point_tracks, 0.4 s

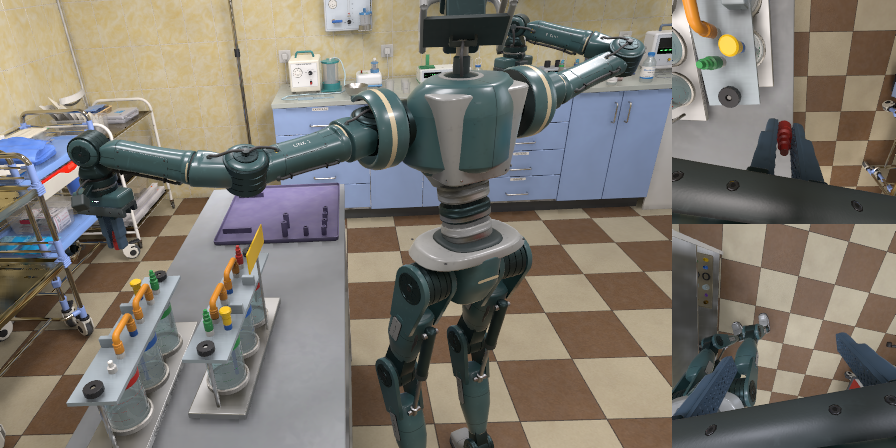R 543 -397 1550, 5 89 46, 91 -23 34, 110. L -466 38 1055, 5 88 47, -97 -8 25, 15. Base. Camera 731, -5 -89 -46
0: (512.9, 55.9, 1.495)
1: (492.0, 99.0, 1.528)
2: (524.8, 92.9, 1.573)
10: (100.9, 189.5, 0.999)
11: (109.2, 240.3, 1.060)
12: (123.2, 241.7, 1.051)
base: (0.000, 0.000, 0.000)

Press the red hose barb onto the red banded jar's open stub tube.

10: (100.8, 189.5, 1.000)
11: (112.1, 240.6, 1.058)
12: (120.3, 241.4, 1.053)
base: (-0.017, 0.010, 0.054)
